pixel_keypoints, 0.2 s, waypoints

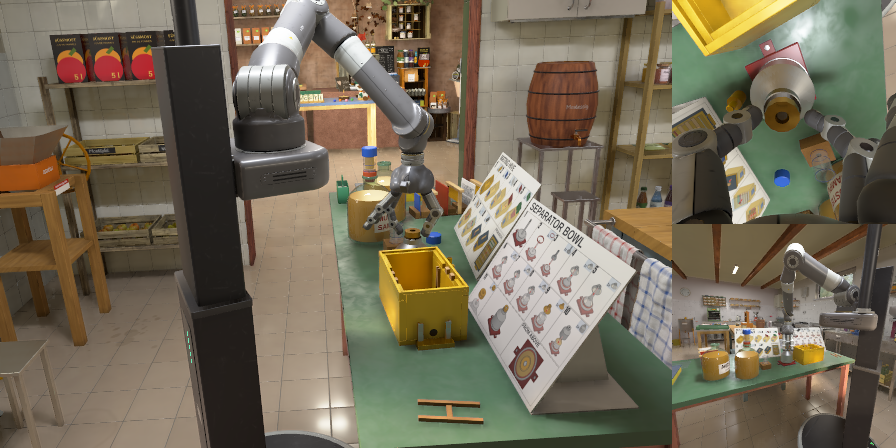R 203 10 1437, 4 95 32, -92 -10 39, 49, tips 0 -38 176, 30 116 164, 0 35 178, -30 113 166. Base. Camera 629, -4 -95 -32

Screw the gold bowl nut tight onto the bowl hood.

R575439500589506499561502501i500508494m500500500r500511492 B500500500
